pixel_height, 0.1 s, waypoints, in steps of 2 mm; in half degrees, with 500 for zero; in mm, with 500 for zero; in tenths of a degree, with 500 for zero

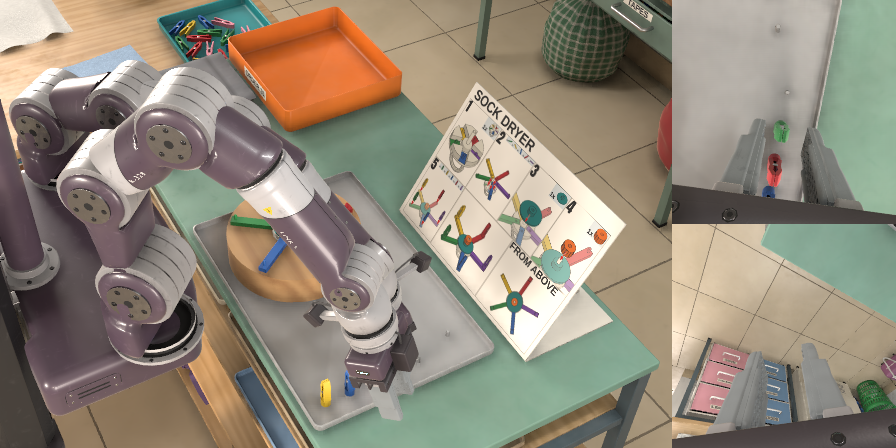R 88 1096 778, 27 96 -9, 38 -2 93, 33. L 112 1295 1036, 27 95 15, 48 0 -88, 34. Base. Camera 2247, 1 71 71, 100 -1 0

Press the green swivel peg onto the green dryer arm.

R396398575500499500500 L397342471500500500500 B500501500
